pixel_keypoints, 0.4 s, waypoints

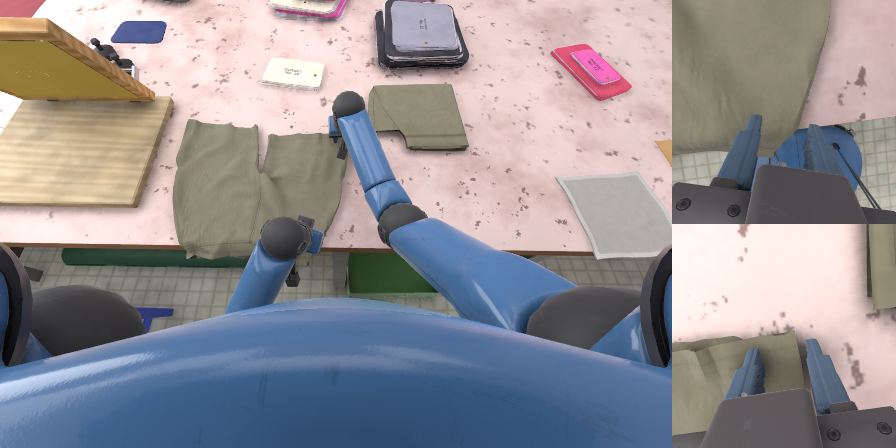R 24 -278 883, -3 0 100, 100 -5 3, 42. L -65 33 698, 11 4 99, 95 28 -12, 42. Base. Head 0 66. Camera 714, 0 -41 -91

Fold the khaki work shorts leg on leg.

R509350503497371503516370503 L463522499486526499463516499 B500500500
